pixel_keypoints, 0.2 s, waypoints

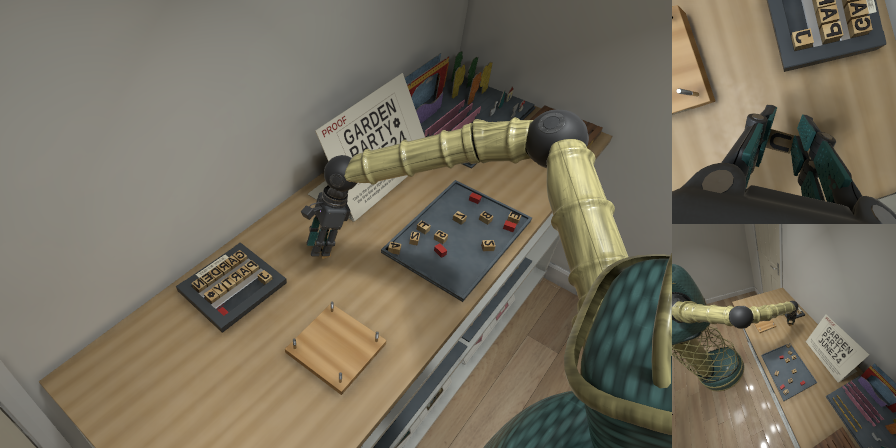R -44 55 1432, -26 77 59, -29 -64 71, 31. Base. Camera 1149, 1 -71 -71

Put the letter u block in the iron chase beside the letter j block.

R451493482444558478436543471 B500500500
